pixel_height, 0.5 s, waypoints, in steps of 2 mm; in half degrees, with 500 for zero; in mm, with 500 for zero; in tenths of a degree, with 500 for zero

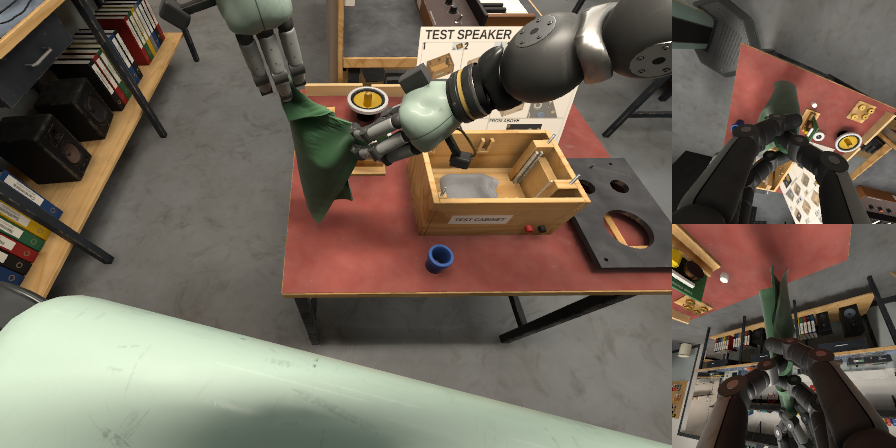R 43 316 347, -69 68 26, -35 1 -94, 0, tips 0 -4 144, 23 -11 141, 0 12 149, -23 -9 142. L -75 244 382, 13 99 5, -30 -1 95, 0, tips 0 2 143, 23 10 141, 0 -12 149, -23 5 142. Base. Camera 1404, 0 85 53, 100 0 0

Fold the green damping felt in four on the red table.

R378141549495487478500t500517490i500499499m500480492r500499499 L282103571499516505500t500485491i500500500m500519493r500500500 B500500500
